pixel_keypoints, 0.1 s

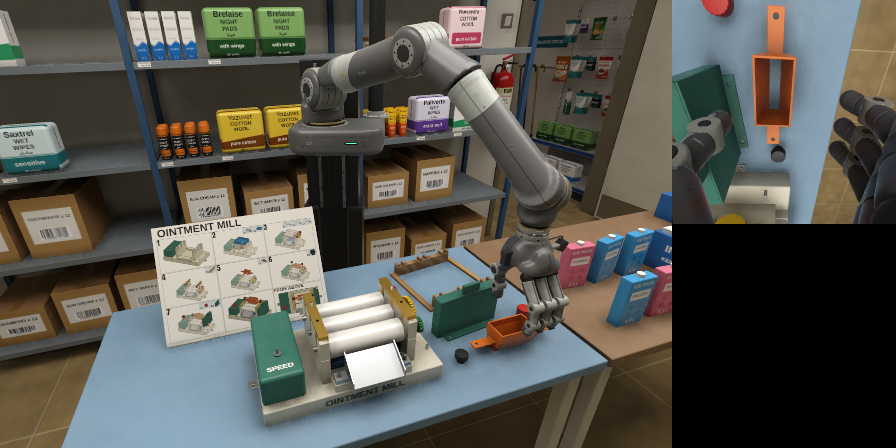R 411 185 835, 4 91 41, 29 38 -88, 106, tips 0 -66 176, 30 63 178, 0 63 178, -30 64 178. Base. Camera 664, -3 -90 -43

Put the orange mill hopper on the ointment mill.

R688555509663604498696644521t500514500i500489500m500488500r500489500
